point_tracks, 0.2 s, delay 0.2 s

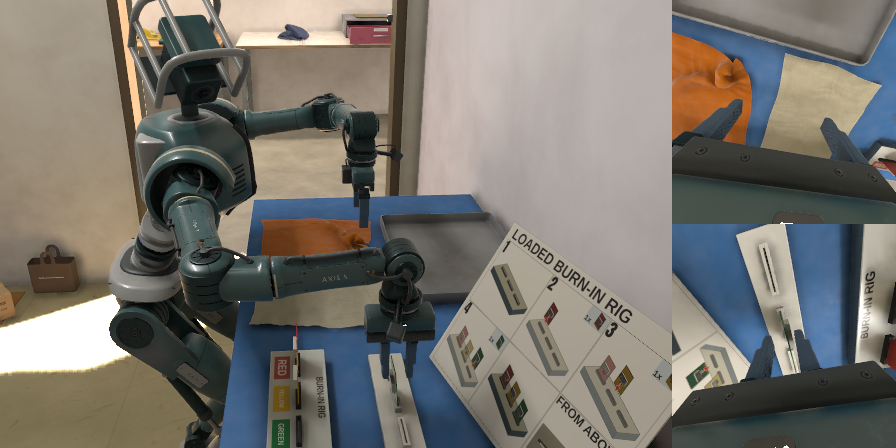R 104 249 1041, 1 91 42, -100 3 -5, 30. L 58 -28 1434, 0 91 42, 7 42 -90, 110. Base. Camera 742, 0 -91 -42
0: (398.8, 308.8, 0.991)
1: (410.5, 367.8, 1.042)
2: (381.7, 369.0, 1.040)
10: (360.6, 162.6, 1.383)
11: (362.9, 222.5, 1.375)
12: (356.7, 200.3, 1.492)
base: (0.000, 0.000, 0.000)

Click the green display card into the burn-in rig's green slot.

0: (398.7, 308.7, 0.991)
1: (401.9, 368.1, 1.041)
2: (390.2, 368.6, 1.040)
10: (360.6, 162.6, 1.383)
11: (362.8, 222.6, 1.375)
12: (356.7, 200.4, 1.492)
